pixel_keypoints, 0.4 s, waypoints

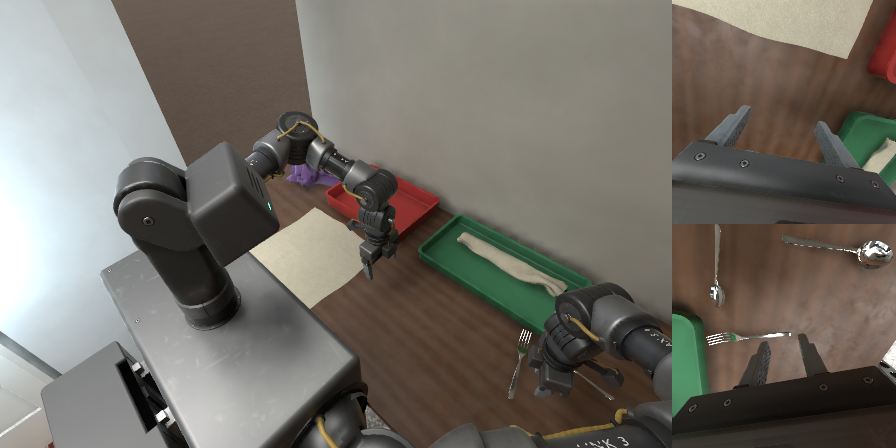R 443 339 767, 12 70 70, -37 69 -63, 40. L 132 119 1041, 14 68 72, 72 -57 39, 90. Base. Camera 1755, -9 -72 -68

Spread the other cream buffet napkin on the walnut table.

R721694506704712505704752505 L542519504557542504532575503 B501500500
